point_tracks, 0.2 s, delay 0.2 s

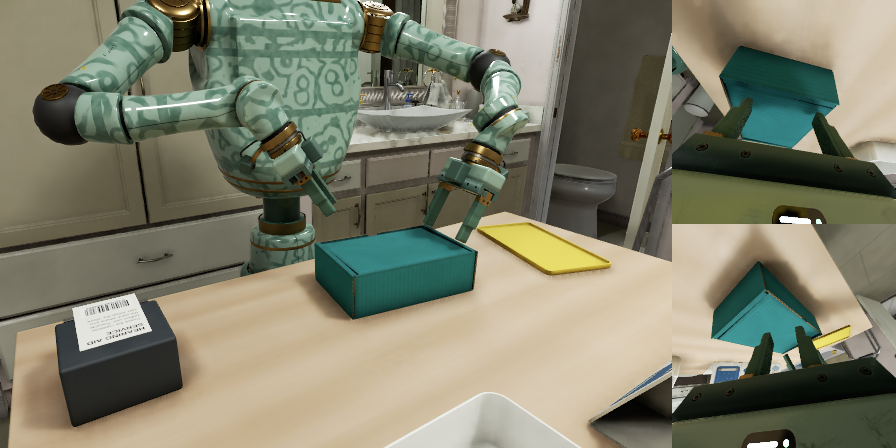R -14 -36 789, 56 76 33, 4 -43 90, 32. L 200 5 813, -43 90 11, 42 31 -86, 84. Base. Camera 372, 0 -94 -33
0: (286.2, 147.5, 0.749)
1: (326.1, 208.6, 0.765)
2: (327.7, 197.2, 0.812)
10: (475.6, 165.7, 0.799)
11: (463.8, 235.2, 0.768)
12: (427.8, 217.2, 0.857)
base: (0.000, 0.000, 0.000)

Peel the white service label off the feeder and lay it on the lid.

0: (207.9, 152.4, 0.722)
1: (254.8, 211.1, 0.717)
2: (272.3, 193.6, 0.739)
10: (474.1, 174.2, 0.806)
11: (462.6, 243.5, 0.774)
12: (426.8, 224.9, 0.863)
